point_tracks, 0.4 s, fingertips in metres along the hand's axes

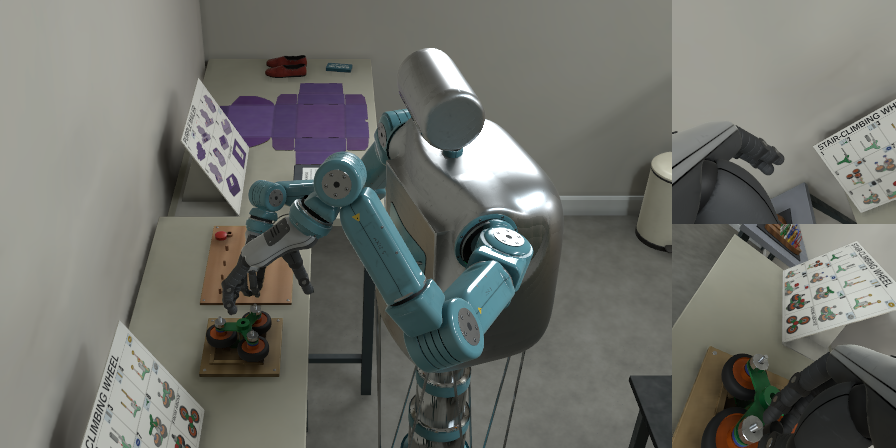R -188 152 2063, 0 82 58, -42 53 -74, 7, tips 15 35 124, 24 56 125, 6 57 125. L -99 106 1316, 0 82 58, 96 -16 24, 96, tips 15 12 123, 21 -106 124, 4 -106 125. Base. Camera 1437, 0 -82 -58
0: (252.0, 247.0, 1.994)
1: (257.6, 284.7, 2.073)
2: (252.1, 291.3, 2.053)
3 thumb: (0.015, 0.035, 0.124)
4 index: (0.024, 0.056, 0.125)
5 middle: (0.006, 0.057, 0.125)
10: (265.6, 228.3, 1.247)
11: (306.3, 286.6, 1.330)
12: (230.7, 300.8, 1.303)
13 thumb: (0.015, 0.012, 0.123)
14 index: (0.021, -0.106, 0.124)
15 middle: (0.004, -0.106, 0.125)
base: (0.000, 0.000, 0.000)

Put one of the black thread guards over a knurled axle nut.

0: (250.1, 251.8, 1.981)
1: (255.0, 290.4, 2.057)
2: (251.1, 295.5, 2.042)
3 thumb: (0.017, 0.049, 0.119)
4 index: (0.022, 0.049, 0.123)
5 middle: (0.006, 0.052, 0.123)
10: (265.7, 228.1, 1.247)
11: (306.4, 286.4, 1.330)
12: (230.8, 300.6, 1.303)
